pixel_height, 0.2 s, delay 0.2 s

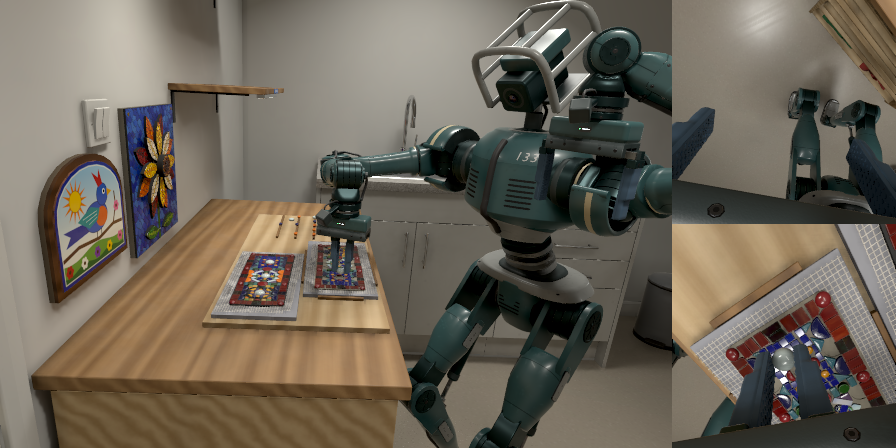R 32 380 921, 0 100 -1, -95 0 32, 18. L 372 142 647, 0 100 0, -55 0 84, 110. Base. Camera 449, 2 29 96, 100 -5 0

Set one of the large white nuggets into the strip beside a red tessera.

R340262064501500500483 L577200307 B500500500
